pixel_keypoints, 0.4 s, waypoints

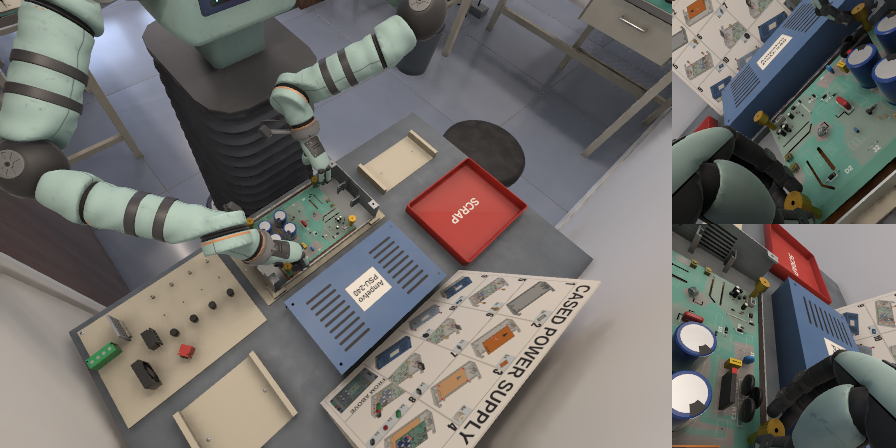R -100 84 723, -10 48 87, 99 -3 13, 15, tips 13 24 104, 18 52 105, 3 52 105. L -49 -107 833, -9 48 87, -69 -67 29, 12, tips 13 -25 105, 18 -50 106, 4 -47 106. Base. Camera 731, 8 -47 -88

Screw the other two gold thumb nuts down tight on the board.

R450521497446571487458548507t500499500i500504500m500503500 L481382500478427500479437500t501487496i500509497m500504498 B500500500
